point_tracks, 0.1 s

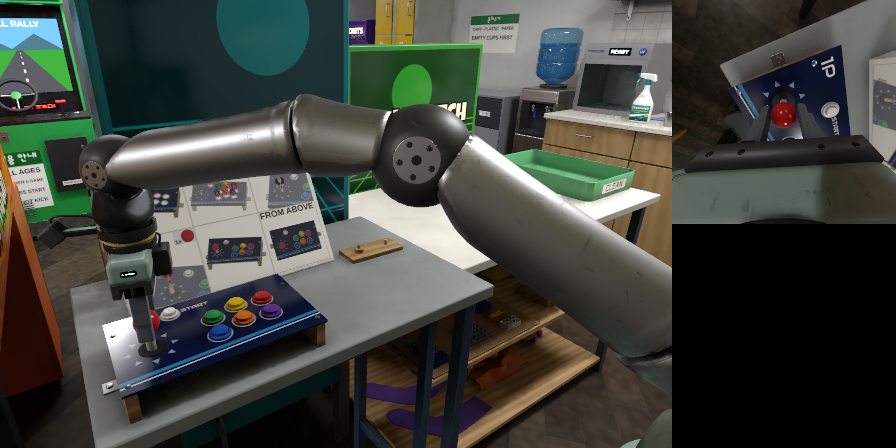R -264 138 621, 1 92 38, -30 -36 88, 39. Base. Camera 456, -1 -92 -38
0: (130.2, 243.9, 0.575)
1: (144.3, 334.2, 0.595)
2: (147.3, 310.7, 0.646)
base: (0.000, 0.000, 0.000)

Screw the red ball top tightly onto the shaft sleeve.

0: (130.2, 243.9, 0.575)
1: (143.7, 336.8, 0.590)
2: (147.7, 308.6, 0.652)
